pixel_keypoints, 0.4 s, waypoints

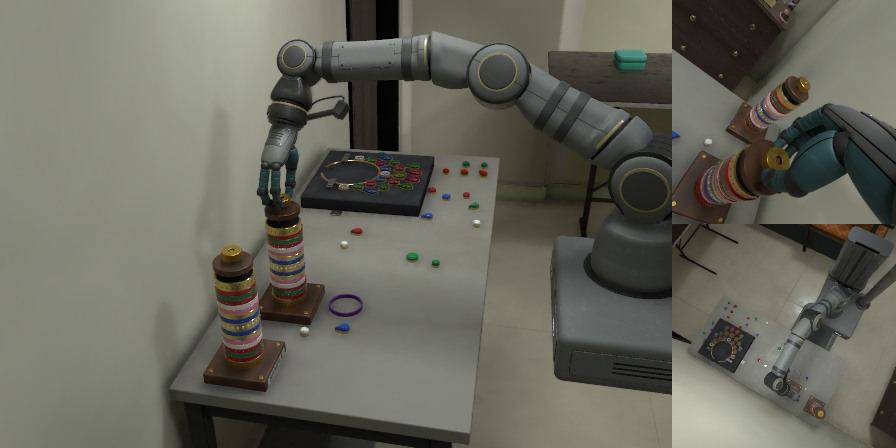R -86 -43 1125, 4 88 48, -46 44 -77, 23, tips 13 22 104, 18 57 105, 3 57 105. Base. Camera 709, -4 -88 -48

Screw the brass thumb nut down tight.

R440355500454457490438462510t501511497i499490497m500494498 B500500500
